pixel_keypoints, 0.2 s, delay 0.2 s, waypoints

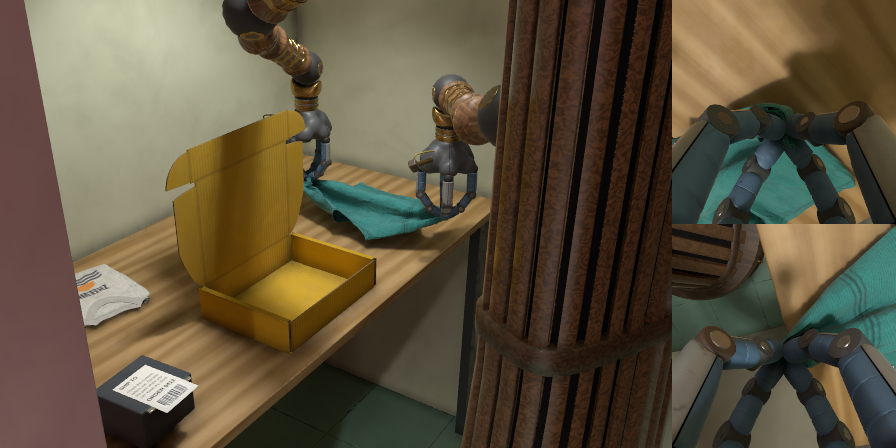R 252 -28 1729, 2 90 43, 8 -43 90, 7, tips 0 -14 175, 13 -1 173, 0 13 173, -13 -1 173. L -74 -127 1936, 0 90 44, -83 -25 51, 9, tips 0 15 174, 12 1 173, 0 -13 173, -13 0 173. Base. Camera 829, -1 -90 -43

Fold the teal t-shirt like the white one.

R604416503602490505602485501t500516489i476501483m500476483r524500483 L463366505461430503467433506t500484490i476499483m500523484r523500484 B500500500
